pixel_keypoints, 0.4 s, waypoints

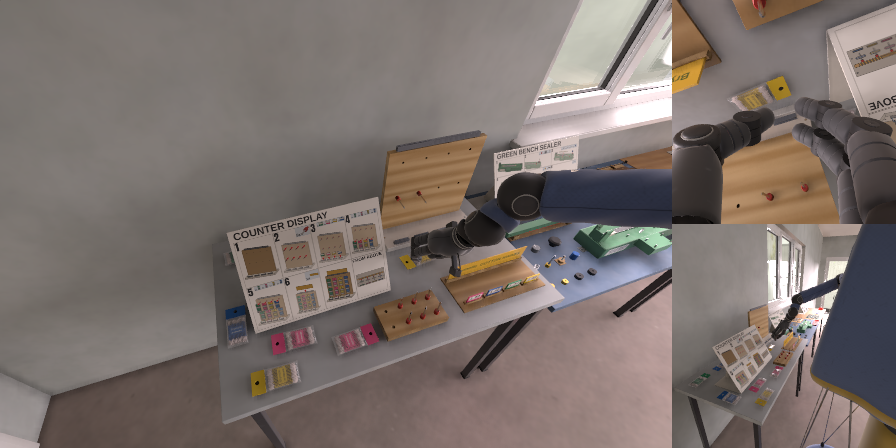R 260 85 869, -18 29 94, -98 -15 -14, 19, tips 0 -22 177, 15 20 178, -15 20 178. Base. Camera 1596, -1 -71 -70

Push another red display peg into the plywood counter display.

R587580417584621388572618398t500500500i500500500m500500501
